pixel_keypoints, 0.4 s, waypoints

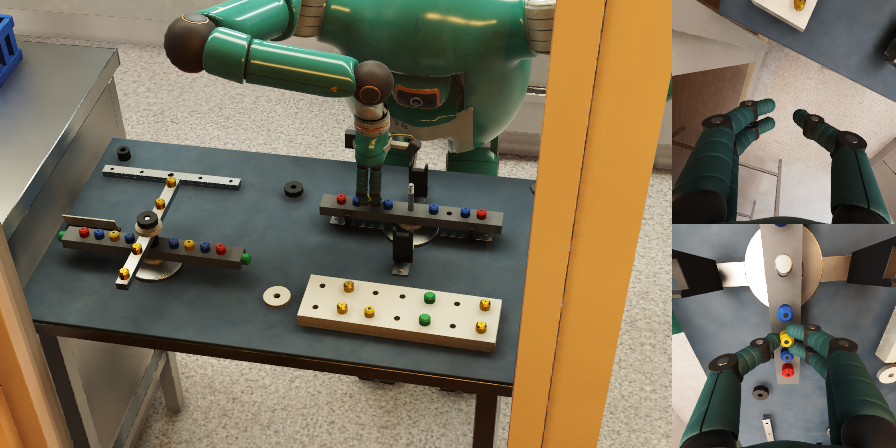R 65 -52 1914, 3 75 66, -20 65 -73, 6, tips 0 -12 145, 12 10 146, -12 12 146. L 370 31 1680, 2 77 64, -16 -63 76, 19, tips 0 19 145, 12 -17 147, -12 -17 146. Base. Camera 1303, -4 -75 -66

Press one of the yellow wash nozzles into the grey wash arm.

R535379503537454502534465504t500519490i500486494m500486494 L746437500732515501741542499t500500500i500500500m500500500 B500500500
